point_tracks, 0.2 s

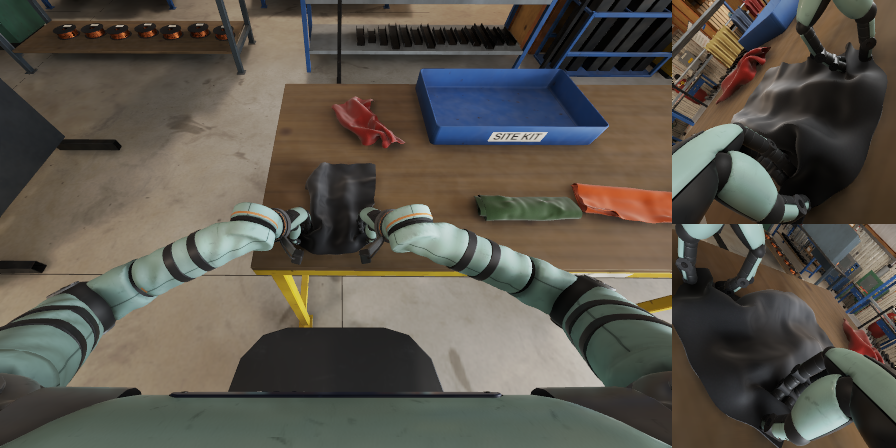R 72 25 620, -3 51 86, -36 -81 47, 12, tips 13 26 105, 18 50 105, 4 51 105. L -83 25 620, 2 51 86, -41 79 -46, 19, tips 13 -21 104, 18 -52 105, 3 -53 105. Base. Head 0 55. Camera 557, 0 -52 -86
0: (372.3, 204.8, 0.517)
1: (367.6, 238.9, 0.612)
2: (362.1, 227.9, 0.627)
3: (0.013, 0.026, 0.105)
4: (0.018, 0.050, 0.105)
5: (0.004, 0.051, 0.105)
10: (292.6, 204.8, 0.517)
11: (296.7, 240.0, 0.611)
12: (304.3, 227.1, 0.629)
13: (0.013, -0.021, 0.104)
14: (0.018, -0.052, 0.105)
15: (0.003, -0.053, 0.105)
base: (0.000, 0.000, 0.000)
head: (0.000, 0.959)

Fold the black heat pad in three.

0: (372.2, 205.5, 0.520)
1: (367.0, 238.2, 0.617)
2: (362.5, 229.2, 0.629)
3: (0.013, 0.029, 0.104)
4: (0.018, 0.048, 0.105)
5: (0.004, 0.049, 0.105)
10: (292.7, 205.3, 0.520)
11: (298.7, 236.9, 0.618)
12: (302.6, 230.3, 0.628)
13: (0.014, -0.036, 0.101)
14: (0.017, -0.046, 0.103)
15: (0.003, -0.050, 0.104)
